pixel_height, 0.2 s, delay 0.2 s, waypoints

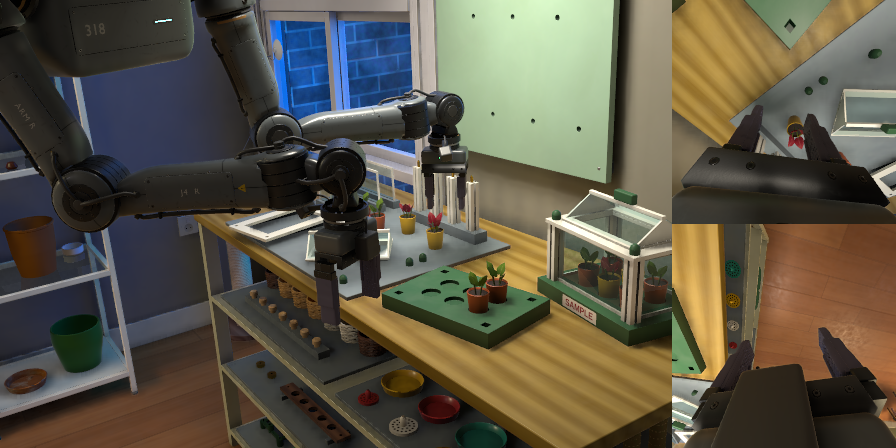R -12 467 1008, 0 100 0, -59 0 -81, 94. L 206 498 1560, 0 100 0, -96 0 29, 58. Base. Camera 643, -2 32 95, 100 7 0

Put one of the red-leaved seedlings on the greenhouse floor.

R351301177 L434201125501500500500 B500500500
